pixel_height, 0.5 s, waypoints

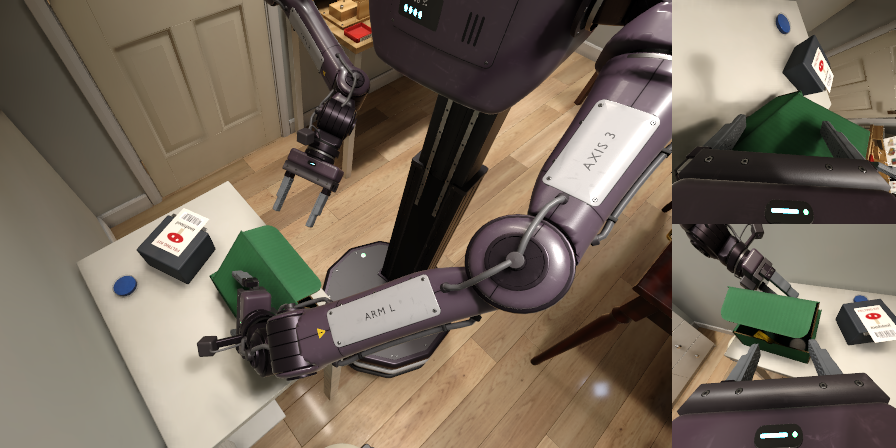R -70 615 445, -40 59 -70, -87 0 50, 69. L -175 689 276, -49 64 59, 4 -66 75, 108. Base. Camera 801, 2 83 56, 100 -3 0

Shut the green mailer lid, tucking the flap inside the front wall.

R288235211519505488501 L237303112500500500500 B500500500
